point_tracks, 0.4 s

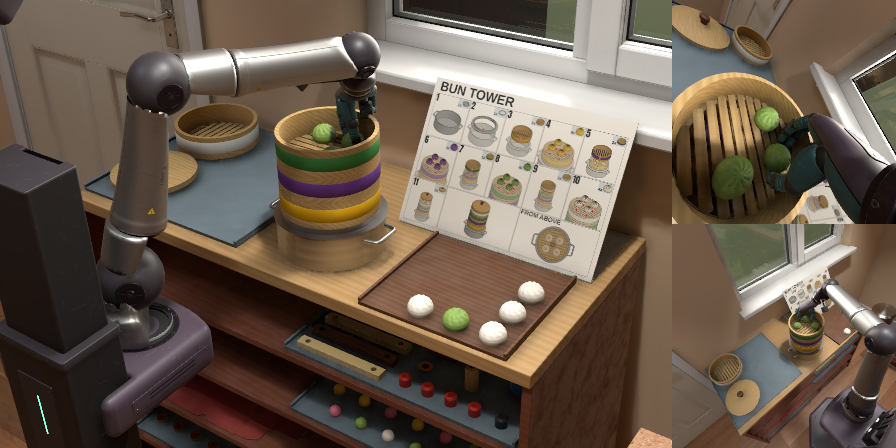R 32 -164 1845, 14 84 53, -15 -51 85, 49, tips 16 13 125, 24 77 125, 7 77 125, -10 41 60, -22 41 54. Base. Camera 1045, -5 -85 -52
0: (343.8, 77.7, 1.782)
1: (355.3, 144.2, 1.816)
2: (349.1, 128.4, 1.875)
3: (0.016, 0.013, 0.125)
4: (0.024, 0.077, 0.125)
5: (0.007, 0.077, 0.125)
6: (-0.010, 0.041, 0.060)
7: (-0.022, 0.041, 0.054)
base: (0.000, 0.000, 0.000)

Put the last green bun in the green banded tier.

0: (350.3, 56.5, 1.719)
1: (362.3, 127.3, 1.747)
2: (355.4, 108.8, 1.816)
3: (0.015, 0.009, 0.125)
4: (0.024, 0.084, 0.125)
5: (0.007, 0.085, 0.125)
6: (-0.010, 0.039, 0.064)
7: (-0.022, 0.040, 0.058)
